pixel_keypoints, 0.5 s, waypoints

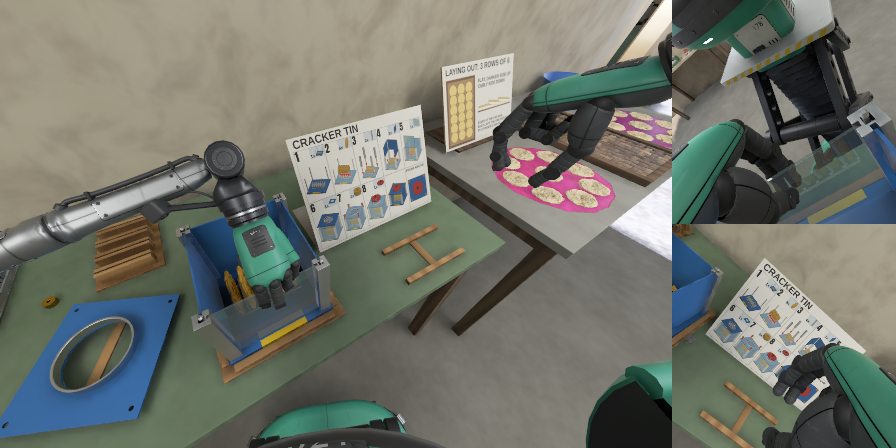R 247 -74 321, -2 67 74, -58 -61 54, 31, tips 15 24 124, 23 70 125, 7 70 125, -10 40 66, -22 39 59. L -111 122 404, 1 73 69, -53 -58 62, 0, tips 15 -40 124, 24 -52 125, 7 -53 125, -10 -41 58, -21 -38 54. Base. Head -7 42. Camera 545, 1 -67 -74

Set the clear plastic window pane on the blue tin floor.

Rt500500500r500500500l500500499 L416539502431599506437616498t500504500i500496500m500496500r500500500l501500500 B500500500 E500499
